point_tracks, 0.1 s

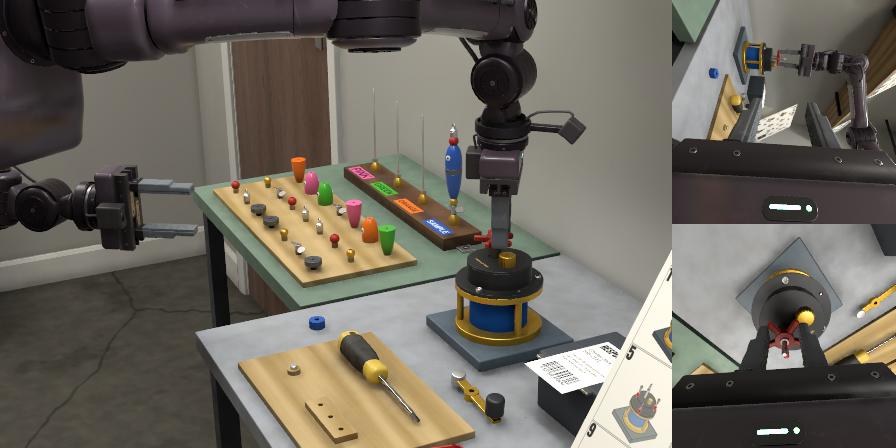R 214 12 1450, 4 93 37, -21 37 -91, 33. L -206 -20 1540, 98 4 -19, -4 -93 -36, 50. Base. Camera 693, -4 -93 -36
0: (501.6, 143.5, 1.406)
1: (501.7, 224.5, 1.474)
2: (498.4, 239.8, 1.426)
10: (102.8, 205.8, 1.563)
11: (182.8, 184.8, 1.527)
12: (187.1, 232.3, 1.553)
base: (0.000, 0.000, 0.000)

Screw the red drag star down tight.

0: (502.1, 143.6, 1.406)
1: (502.2, 229.3, 1.459)
2: (498.6, 234.9, 1.441)
10: (103.0, 205.9, 1.563)
11: (183.1, 184.9, 1.527)
12: (187.3, 232.3, 1.553)
